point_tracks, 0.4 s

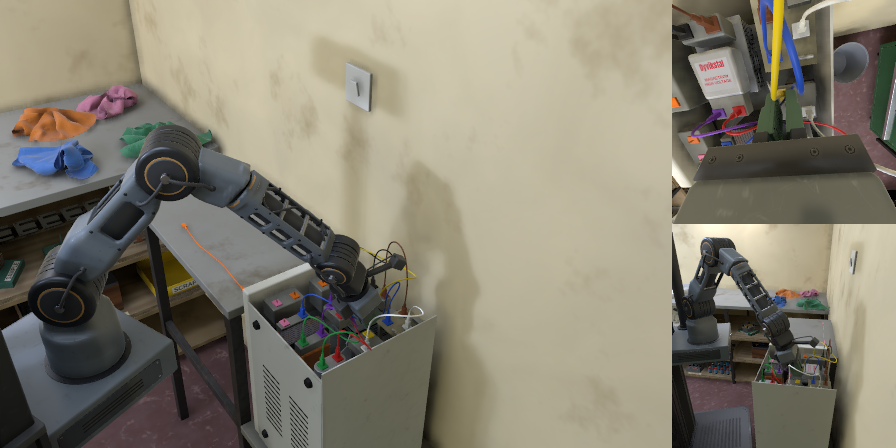R 64 184 1306, 32 63 70, 58 46 -67, 9. Camera 968, 1 -84 -55
0: (348.6, 280.9, 1.222)
1: (362.6, 311.4, 1.316)
2: (371.5, 319.4, 1.297)

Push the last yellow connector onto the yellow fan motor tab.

0: (344.5, 286.9, 1.224)
1: (359.5, 316.7, 1.318)
2: (367.9, 324.6, 1.299)
